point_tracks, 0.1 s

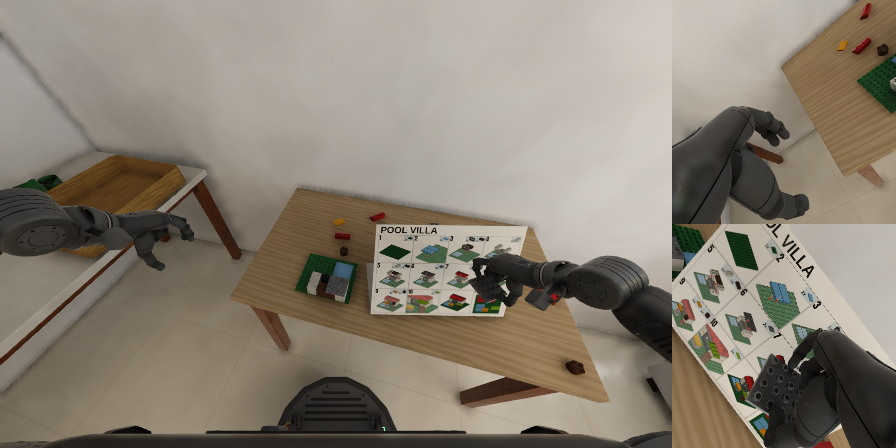R 383 160 567, 0 68 73, -36 -68 64, 33, tips 16 15 108, 15 81 111, 6 45 63, -10 43 56, -22 42 51. L -368 59 508, 0 68 73, -26 71 -66, 68, tips 15 -5 124, 24 -89 126, 6 -88 125, -10 -40 66, -21 -39 60. Base. Head 0 47. Camera 726, 0 -68 -73
0: (513.7, 259.1, 0.479)
1: (494.8, 295.2, 0.550)
2: (478.4, 277.4, 0.584)
3: (0.016, 0.015, 0.108)
4: (0.015, 0.081, 0.111)
5: (0.006, 0.045, 0.063)
6: (-0.010, 0.043, 0.056)
7: (-0.022, 0.042, 0.051)
10: (138.8, 211.0, 0.420)
11: (157.5, 265.3, 0.479)
12: (186.2, 234.7, 0.537)
13: (0.015, -0.005, 0.124)
14: (0.024, -0.089, 0.126)
15: (0.006, -0.088, 0.125)
16: (-0.010, -0.040, 0.066)
17: (-0.021, -0.039, 0.060)
base: (0.000, 0.000, 0.000)
head: (0.000, 0.820)

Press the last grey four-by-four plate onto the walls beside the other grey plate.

0: (489.7, 256.6, 0.485)
1: (472.3, 289.7, 0.561)
2: (460.4, 277.7, 0.584)
3: (0.016, 0.027, 0.106)
4: (0.017, 0.068, 0.108)
6: (-0.010, 0.042, 0.056)
7: (-0.022, 0.042, 0.050)
10: (138.9, 210.9, 0.421)
11: (157.7, 265.2, 0.479)
12: (186.3, 234.7, 0.537)
14: (0.024, -0.090, 0.125)
17: (-0.022, -0.039, 0.059)
